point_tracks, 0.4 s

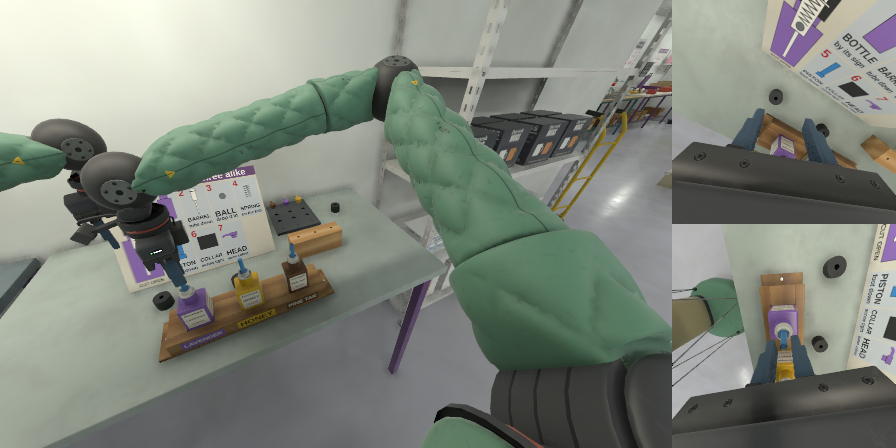R -325 106 461, -1 82 57, -59 -47 66, 20. L -476 29 523, -1 82 57, 69 -41 59, 54. Base. Camera 541, 1 -82 -58
0: (150.0, 227.5, 0.392)
1: (178.4, 280.8, 0.448)
2: (176.0, 268.6, 0.474)
10: (100.3, 188.9, 0.454)
11: (149.7, 228.8, 0.545)
12: (110.7, 242.8, 0.501)
base: (0.000, 0.000, 0.000)

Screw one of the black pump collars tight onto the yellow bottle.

0: (166.6, 213.0, 0.417)
1: (197.5, 265.1, 0.473)
2: (183.3, 254.6, 0.499)
10: (77.9, 192.7, 0.440)
11: (132.3, 232.9, 0.531)
12: (90.7, 247.7, 0.488)
